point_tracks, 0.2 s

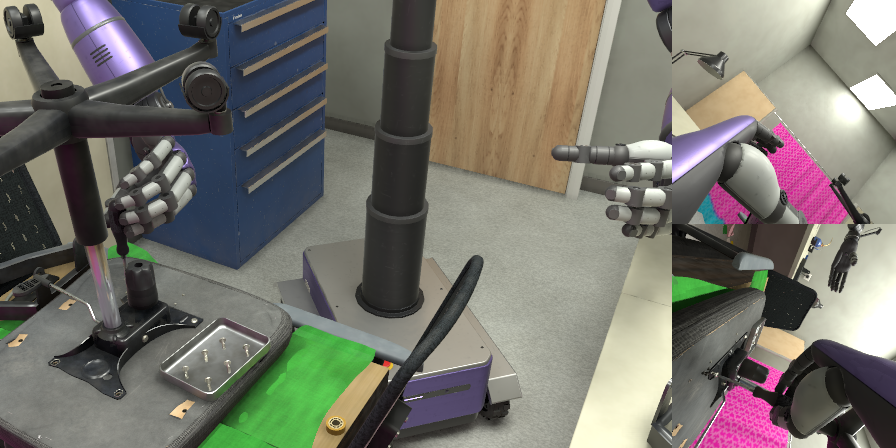R -389 -7 1347, -43 61 -67, 89 16 -43, 26, tips 26 55 217, 37 106 219, 7 109 219, -21 105 213, -48 107 191. L 411 -93 1187, -99 -5 -16, -14 -30 95, 168, tips 26 18 216, 37 -182 218, 7 -183 219, -22 -184 213, -49 -181 180. Camera 1605, 2 -86 -52
0: (160.7, 181.8, 1.427)
1: (112.2, 217.2, 1.357)
2: (131.6, 221.1, 1.337)
3: (0.026, 0.055, 0.217)
4: (0.037, 0.106, 0.219)
5: (0.007, 0.109, 0.219)
6: (-0.021, 0.105, 0.213)
7: (-0.048, 0.107, 0.191)
10: (658.8, 169.8, 1.206)
11: (565.3, 153.1, 1.276)
12: (620.0, 179.2, 1.098)
13: (0.026, 0.018, 0.216)
14: (0.037, -0.182, 0.218)
15: (0.007, -0.183, 0.219)
16: (-0.022, -0.184, 0.213)
17: (-0.049, -0.181, 0.180)

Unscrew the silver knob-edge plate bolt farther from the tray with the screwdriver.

0: (151.3, 181.7, 1.434)
1: (112.7, 220.1, 1.354)
2: (127.5, 221.8, 1.344)
3: (0.030, 0.083, 0.208)
4: (0.036, 0.088, 0.213)
5: (0.007, 0.104, 0.217)
6: (-0.020, 0.101, 0.211)
10: (658.8, 169.7, 1.206)
11: (565.2, 153.2, 1.276)
12: (620.0, 179.2, 1.098)
